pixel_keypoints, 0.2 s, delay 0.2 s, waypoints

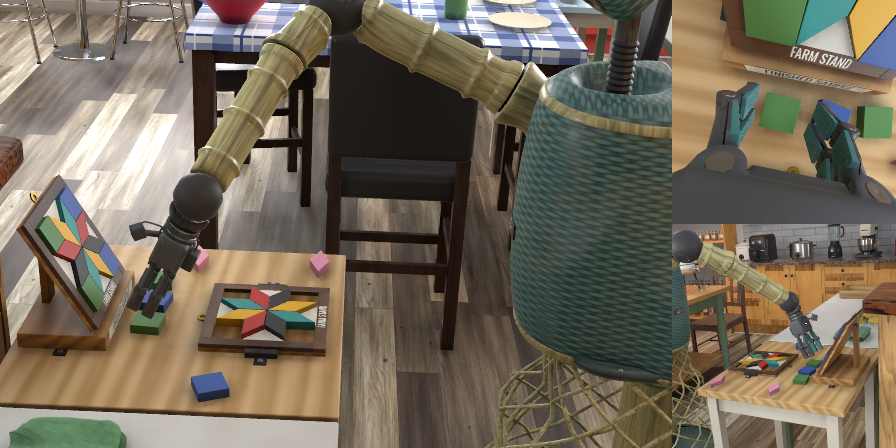R -348 133 1938, -45 78 43, 13 -41 90, 68. Camera 1021, 3 -91 -42

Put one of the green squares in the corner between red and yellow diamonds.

R333542503301633503315599503
